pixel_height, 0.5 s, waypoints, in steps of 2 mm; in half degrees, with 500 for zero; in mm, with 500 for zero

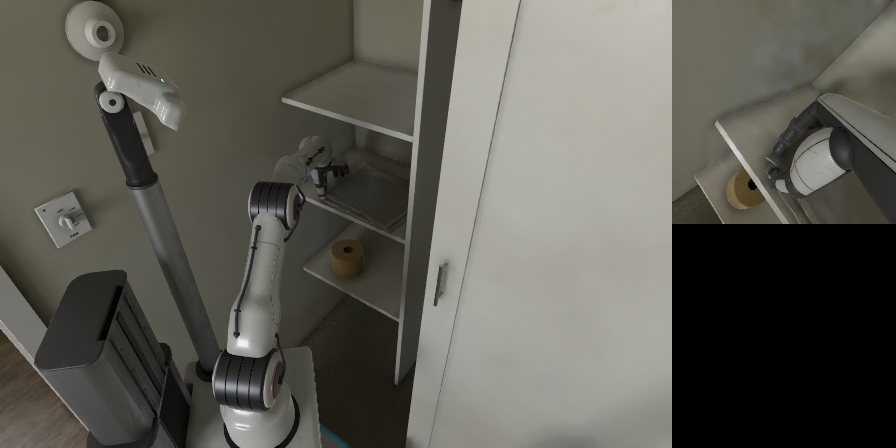R -79 920 1307, 1 100 5, 22 -5 97, 68, tips 21 38 176, 29 82 178, 6 174 174, -20 171 166, -44 154 141. Camera 1798, -3 64 77, 100 4 0

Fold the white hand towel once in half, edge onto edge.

R324187443501504501499t500501500i501500500m500500500r500499500l498504497
